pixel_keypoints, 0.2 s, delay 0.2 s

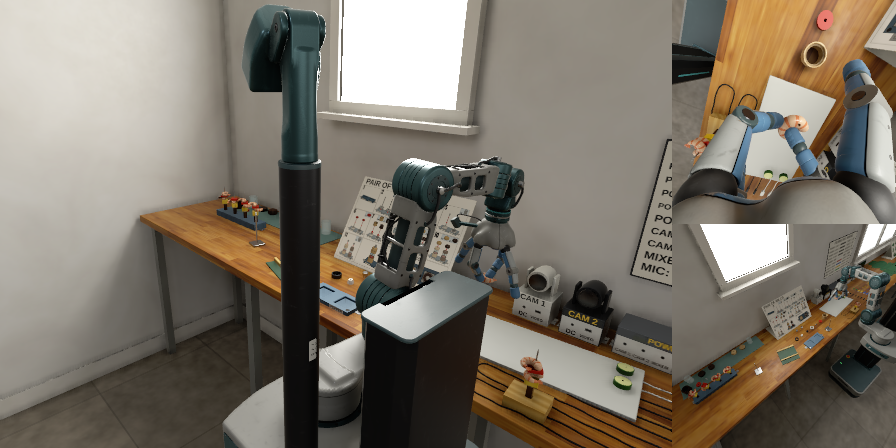R 396 136 1129, -5 93 37, 90 -11 42, 9, tips 0 -14 156, 102 0 154, 0 15 157, -102 0 153. Base. Camera 1558, 2 -94 -33

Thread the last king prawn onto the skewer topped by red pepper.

R650497481639562482644559481t500503498i501500500m500494497r500500500
